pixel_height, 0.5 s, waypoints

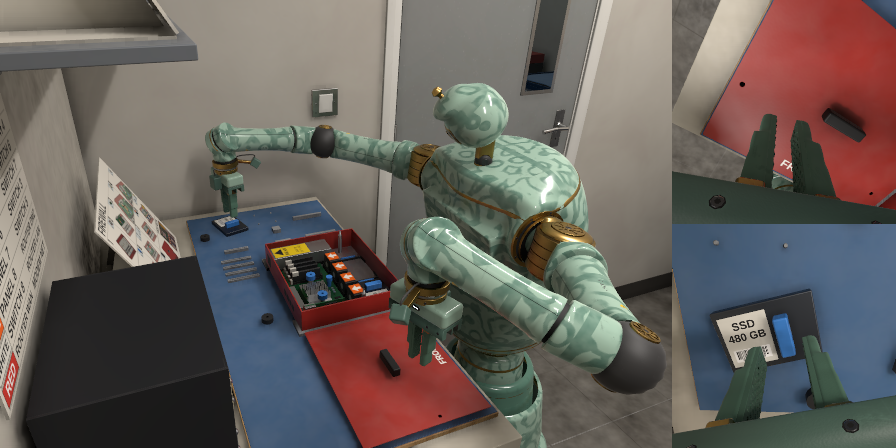R -298 630 1291, 0 100 0, 60 0 -80, 32. L 142 575 641, 1 100 0, -66 1 75, 14. Base. Camera 703, 0 46 89, 100 -1 0

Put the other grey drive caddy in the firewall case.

R231220040500499500500 L419352129500500500500 B500500500
